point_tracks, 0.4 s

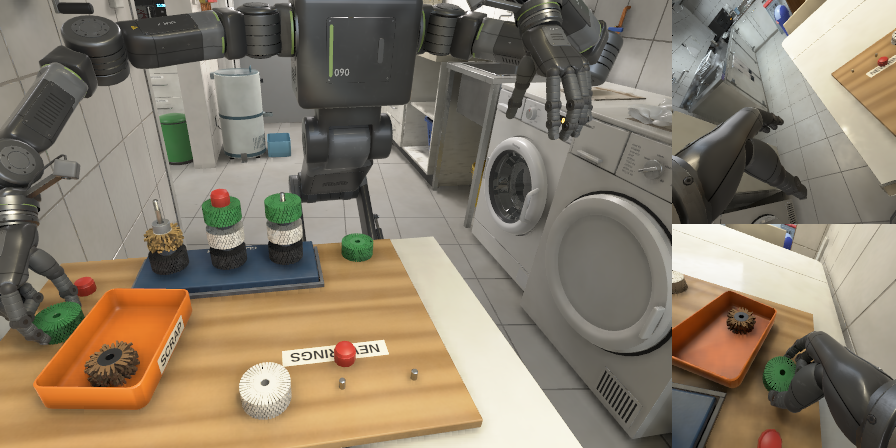R -387 132 541, 33 83 46, -3 49 -87, 33, tips 15 14 124, 15 79 125, 6 45 63, -10 43 56, -22 42 50. L 314 -164 621, -1 87 50, -20 -49 85, 96, tips 15 12 123, 21 -106 124, 4 -106 125, -13 -107 122, -28 -104 102. Base. Camera 421, 1 -87 -49
0: (-7.2, 249.1, 0.486)
1: (68.2, 305.0, 0.564)
2: (43.3, 331.9, 0.517)
3: (0.015, 0.014, 0.124)
4: (0.015, 0.079, 0.125)
5: (0.006, 0.045, 0.063)
6: (-0.010, 0.043, 0.056)
7: (-0.022, 0.042, 0.050)
10: (553.4, 36.8, 0.562)
11: (510.6, 111.1, 0.670)
12: (556.9, 130.4, 0.572)
13: (0.015, 0.012, 0.123)
14: (0.021, -0.106, 0.124)
15: (0.004, -0.106, 0.125)
16: (-0.013, -0.107, 0.122)
17: (-0.028, -0.104, 0.102)
base: (0.000, 0.000, 0.000)

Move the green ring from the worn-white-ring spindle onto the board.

0: (-10.0, 243.7, 0.481)
1: (67.4, 299.7, 0.561)
2: (40.0, 328.8, 0.511)
3: (0.015, 0.010, 0.124)
4: (0.015, 0.081, 0.125)
10: (553.5, 36.7, 0.562)
11: (510.7, 111.0, 0.671)
12: (557.0, 130.2, 0.572)
